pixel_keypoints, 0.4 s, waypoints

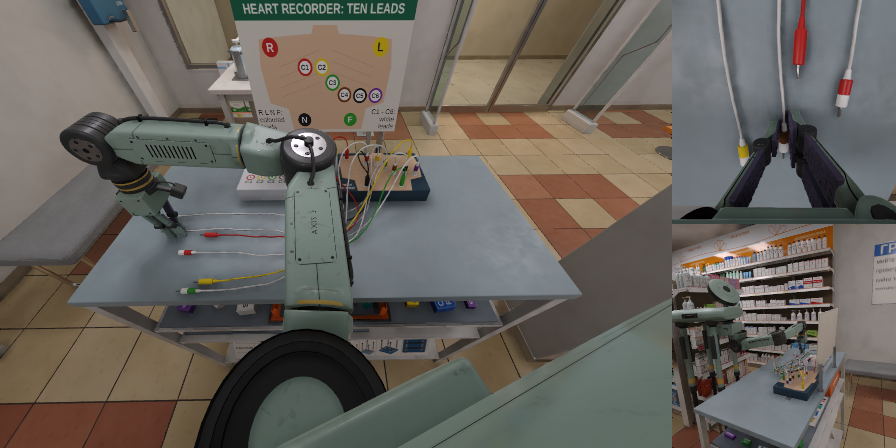R -408 12 574, 0 64 77, 4 76 -64, 11. Base. Camera 1344, 0 -64 -76

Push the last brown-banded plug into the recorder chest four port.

R290409369333465397330475410 B500500500
